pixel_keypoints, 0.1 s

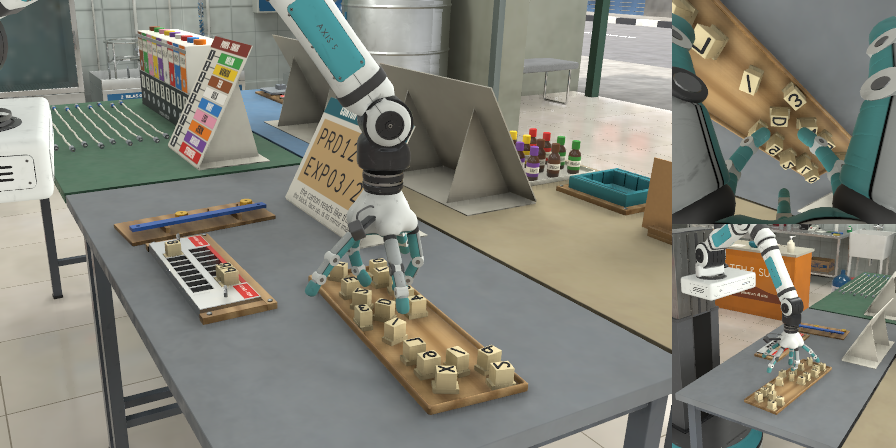R 67 89 1113, -1 94 34, -21 -33 92, 158, tips 0 -119 127, 112 -36 129, 15 21 147, -69 95 130, -25 -8 147. Base. Camera 530, 0 -94 -34

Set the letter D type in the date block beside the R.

R549482500561631499534559501t500500500i500500500m500500500r500500501l500500500 B500500500
